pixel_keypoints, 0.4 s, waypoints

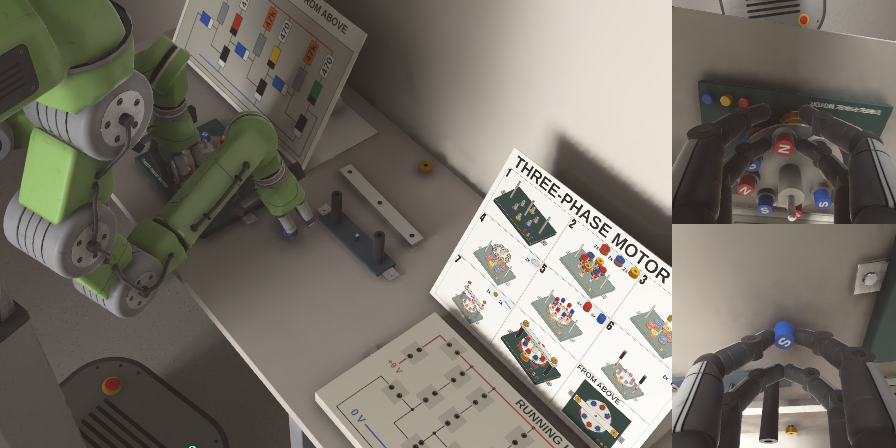R -72 -4 1590, 25 52 82, -50 -65 57, 14, tips 18 -14 146, 18 16 146, -18 5 142, -18 -6 143. L -288 -93 1612, -2 67 75, -69 -55 47, 25, tips 18 20 147, 18 -20 147, -18 -20 147, -18 20 146. Base. Camera 2005, 0 -66 -75

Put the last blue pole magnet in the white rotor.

R430397471453459477446449472t500514494i500481491m500492496r500508496 L336349499338413498350430499t500500500i500500500m500500500r500500500 B500500500
